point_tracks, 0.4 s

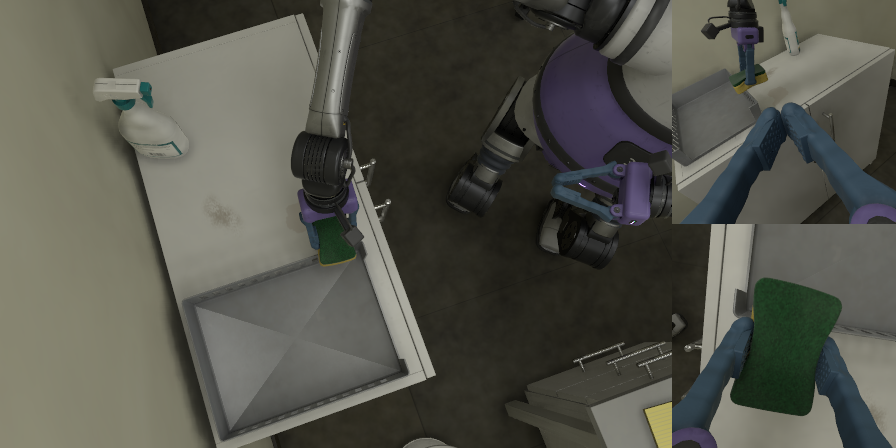R -5 18 938, 7 53 85, -97 23 -6, 48. L 347 -58 843, -96 -13 24, 18 -96 22, 0. Camera 1046, 0 -22 -98
0: (325.7, 193.6, 0.837)
1: (351.0, 228.9, 0.940)
2: (312.7, 238.0, 0.936)
10: (644.9, 194.1, 0.814)
11: (560.3, 179.1, 0.845)
12: (559.1, 191.3, 0.840)

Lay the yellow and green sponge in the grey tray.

0: (329.9, 254.0, 0.839)
1: (353.1, 284.6, 0.942)
2: (314.8, 290.9, 0.939)
10: (645.0, 194.3, 0.814)
11: (560.4, 179.2, 0.845)
12: (559.2, 191.4, 0.840)
